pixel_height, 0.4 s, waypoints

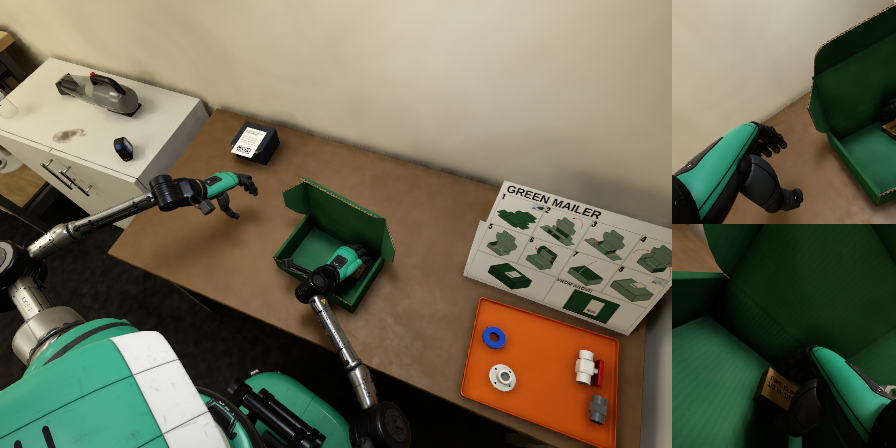R -35 999 414, 21 97 16, 54 -25 80, 66, tips 14 7 124, 21 88 126, 4 88 126, -12 87 122, -28 89 109. L -305 831 530, 24 97 -1, -53 12 -84, 63, tips 15 -8 124, 21 -86 125, 4 -86 125, -13 -86 122, -27 -88 109. Base. Camera 1027, -6 87 48, 100 7 0

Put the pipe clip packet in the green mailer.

R347261053500500500499t500499500i500499500m500499500r500501500l500500500 L243202196500500500501t500499500i500500500m500500500r500500500l500501500 B500500500
